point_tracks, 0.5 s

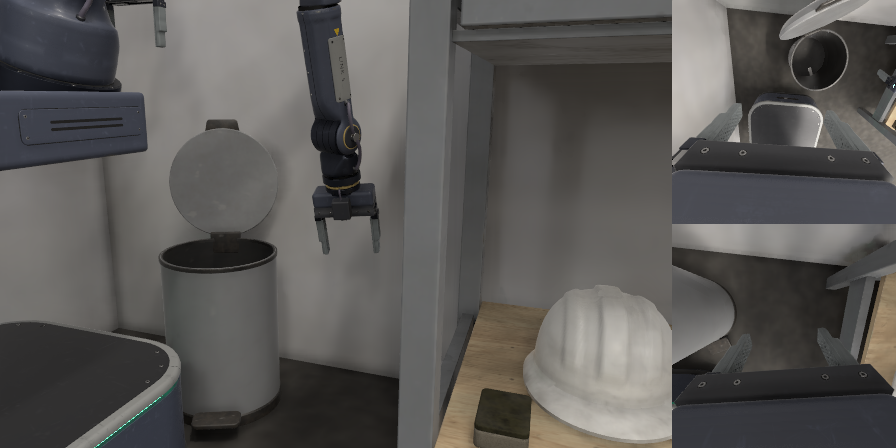R 29 43 1059, 13 89 43, 98 -4 -21, 88. L -401 -364 1098, 0 97 23, 94 8 -35, 110. Camera 424, 0 -97 -23
0: (342.2, 187.8, 1.008)
1: (322.7, 246.0, 1.071)
2: (377.7, 244.3, 1.048)
10: (129.4, -23.7, 1.071)
11: (161.3, 39.8, 1.076)
12: (108.7, 42.0, 1.120)

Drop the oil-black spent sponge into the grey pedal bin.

0: (394.1, 204.4, 0.953)
1: (369.7, 272.9, 0.984)
2: (430.4, 271.0, 0.953)
10: (129.3, -23.6, 1.071)
11: (161.3, 39.8, 1.076)
12: (108.7, 42.1, 1.120)
